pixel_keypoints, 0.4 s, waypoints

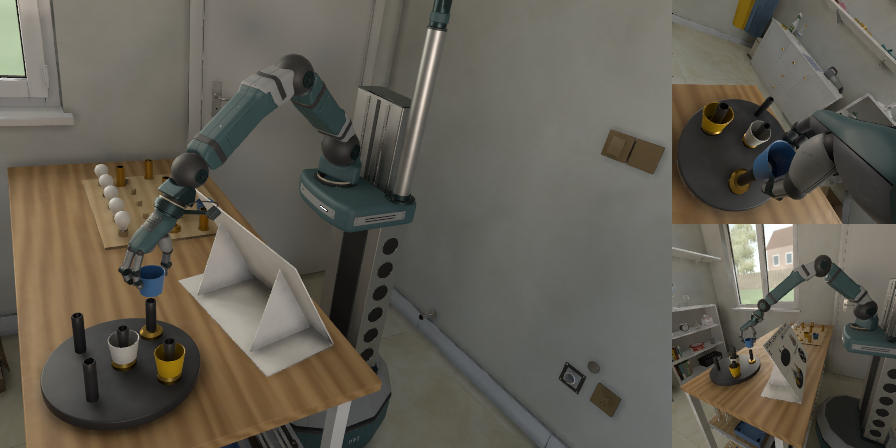R -388 110 1049, -14 89 44, -58 29 -76, 47, tips 15 13 125, 21 75 126, 4 74 125. Base. Camera 796, 14 -88 -44

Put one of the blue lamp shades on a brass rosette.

R313531519325598513303612524t501517498i499489498m500494499 B500500500
